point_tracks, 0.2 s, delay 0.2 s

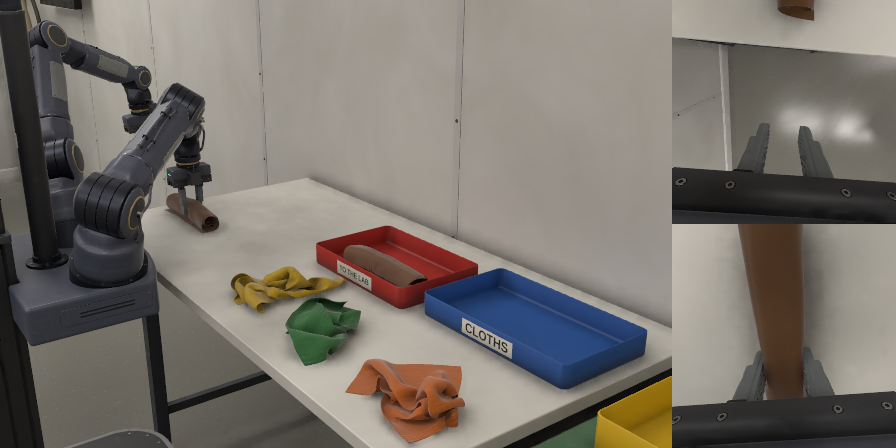R -396 -43 2189, 2 94 33, 83 -20 52, 34. L -551 -212 2358, 10 92 38, -83 29 -48, 30. Base. Camera 1504, -2 -94 -33
0: (187.4, 165.3, 2.149)
1: (181.9, 209.4, 2.175)
2: (200.0, 205.7, 2.203)
10: (141.4, 111.9, 2.313)
11: (141.0, 153.4, 2.346)
12: (157.0, 149.2, 2.370)
base: (0.000, 0.000, 0.000)

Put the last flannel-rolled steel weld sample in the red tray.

0: (188.1, 151.8, 2.135)
1: (184.2, 196.0, 2.163)
2: (199.2, 193.1, 2.186)
10: (141.4, 111.8, 2.312)
11: (141.0, 153.3, 2.346)
12: (156.9, 149.2, 2.370)
